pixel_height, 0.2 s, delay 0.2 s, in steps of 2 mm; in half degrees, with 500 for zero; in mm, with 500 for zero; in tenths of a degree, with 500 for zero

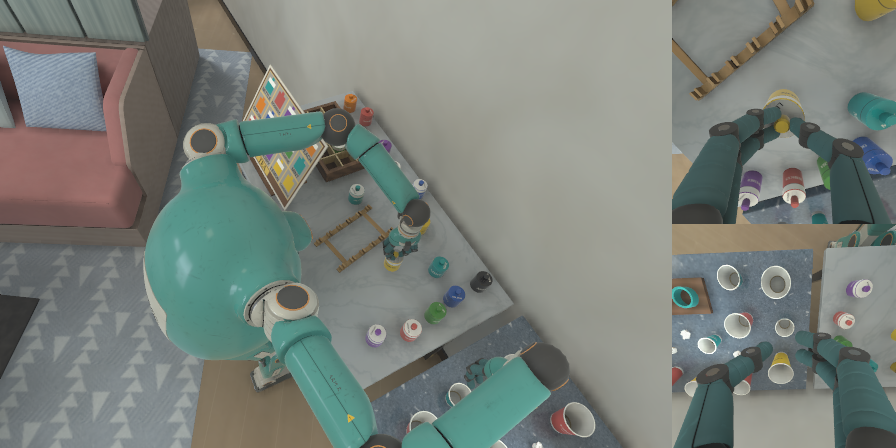R 387 861 138, -1 100 -1, -48 0 88, 25, tips 0 -21 145, 12 20 147, -12 20 147. L 286 1075 564, 1 100 1, 100 -1 4, 8, tips 0 13 145, 12 -11 147, -12 -11 146. Base. Camera 1970, 8 85 52, 100 -9 0

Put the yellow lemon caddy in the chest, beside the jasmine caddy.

R482390554500500500500t500499499i500500500m500500500 L381219461499474501492t500490496i500508497m500508497
